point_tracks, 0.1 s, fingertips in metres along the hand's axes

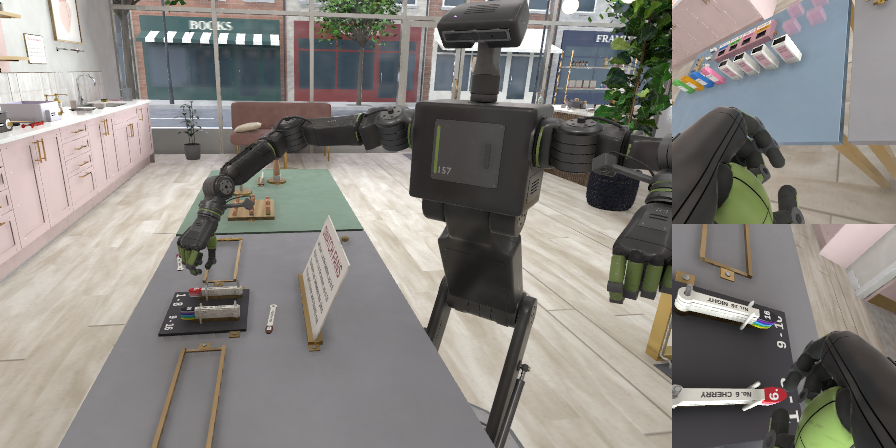R -335 123 1146, -3 95 31, -37 28 -89, 8, tips 18 31 107, 17 64 108, 6 43 74, -10 40 66, -21 39 60. L 397 106 629, -2 95 31, 74 -19 64, 8, tips 17 -30 107, 18 -64 108, 7 -43 74, -10 -40 66, -22 -39 60. Base. Camera 561, 2 -95 -32
0: (198.9, 226.5, 1.109)
1: (205.5, 269.6, 1.159)
2: (198.5, 273.8, 1.134)
3 thumb: (0.018, 0.031, 0.107)
4 index: (0.017, 0.064, 0.108)
5 middle: (0.006, 0.043, 0.074)
6 ring: (-0.010, 0.040, 0.066)
7 little: (-0.021, 0.039, 0.060)
10: (642.6, 217.2, 0.591)
11: (625.9, 297.0, 0.638)
12: (618.9, 303.3, 0.619)
13 thumb: (0.017, -0.030, 0.107)
14 index: (0.018, -0.064, 0.108)
15 middle: (0.007, -0.043, 0.074)
16 ring: (-0.010, -0.040, 0.066)
17 little: (-0.022, -0.039, 0.060)
base: (0.000, 0.000, 0.000)

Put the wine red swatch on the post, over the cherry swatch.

0: (192.2, 221.3, 1.149)
1: (199.7, 263.3, 1.198)
2: (191.2, 266.9, 1.175)
4 index: (0.017, 0.063, 0.108)
6 ring: (-0.010, 0.041, 0.066)
7 little: (-0.021, 0.039, 0.059)
10: (642.7, 217.2, 0.591)
11: (625.9, 297.0, 0.638)
12: (618.9, 303.3, 0.619)
15 middle: (0.007, -0.044, 0.073)
17 little: (-0.021, -0.040, 0.059)
